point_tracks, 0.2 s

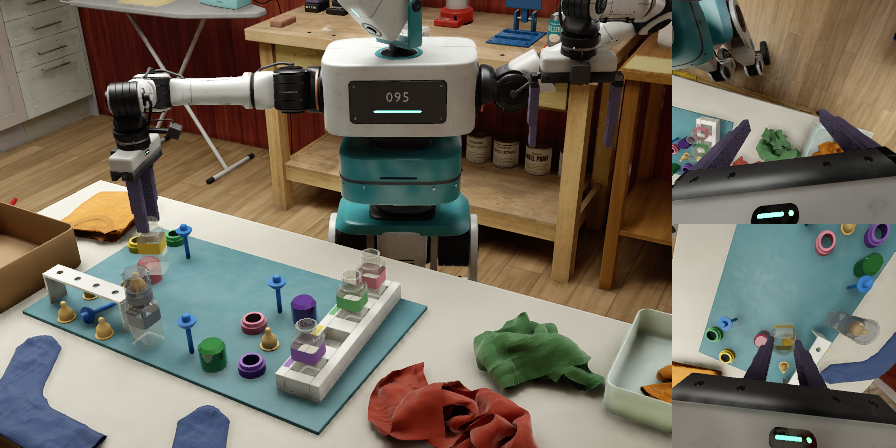R -379 -6 1566, 4 88 48, -23 48 -85, 37. L 444 -161 1475, 5 88 48, 99 1 -13, 128. Base. Camera 916, -5 -88 -48
0: (137.1, 165.7, 1.509)
1: (152.9, 213.4, 1.591)
2: (140.7, 226.8, 1.542)
10: (575.1, 77.1, 1.418)
11: (609.3, 138.3, 1.466)
12: (529.0, 138.3, 1.485)
base: (0.000, 0.000, 0.000)

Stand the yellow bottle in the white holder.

0: (158.0, 171.3, 1.484)
1: (173.6, 220.0, 1.564)
2: (161.1, 233.0, 1.518)
10: (575.2, 77.3, 1.418)
11: (609.4, 138.4, 1.466)
12: (529.0, 138.4, 1.484)
